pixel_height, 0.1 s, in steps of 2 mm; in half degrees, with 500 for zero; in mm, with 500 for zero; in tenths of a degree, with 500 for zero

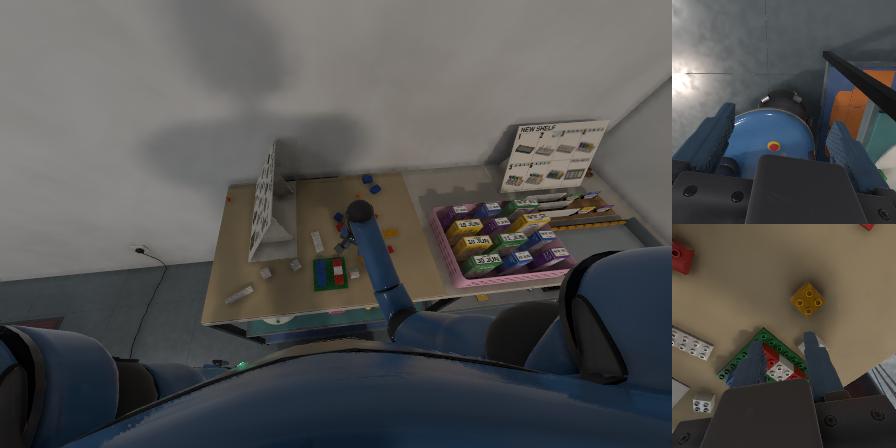R 67 736 373, 0 100 1, 87 0 -49, 39. L -460 1080 -32, 0 100 0, 6 0 100, 94. Base. Camera 1681, 0 84 54, 100 0 0

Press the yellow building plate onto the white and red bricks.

R366238473500530499500 L219378300 B500500500
